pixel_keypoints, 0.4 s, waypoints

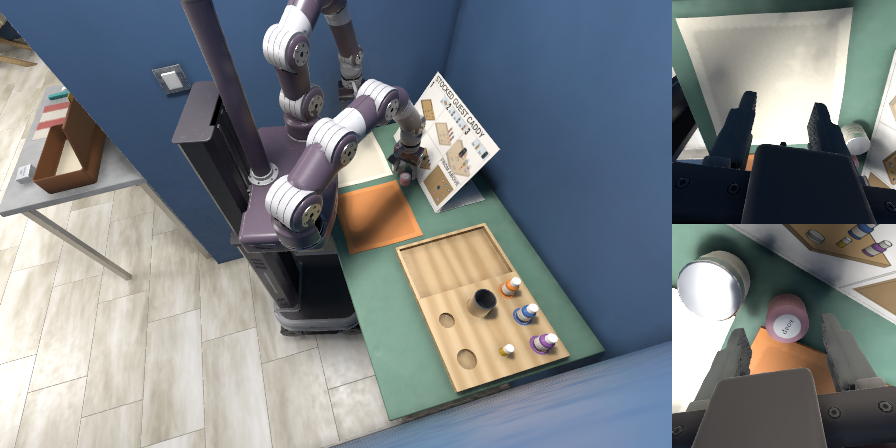R 259 -195 1196, 8 54 84, 81 45 -37, 65. L 63 -420 1213, 7 54 84, 100 -5 -5, 48. Base. Camera 973, -7 -54 -84

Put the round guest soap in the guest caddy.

R572387505560417502577428506 L515290500
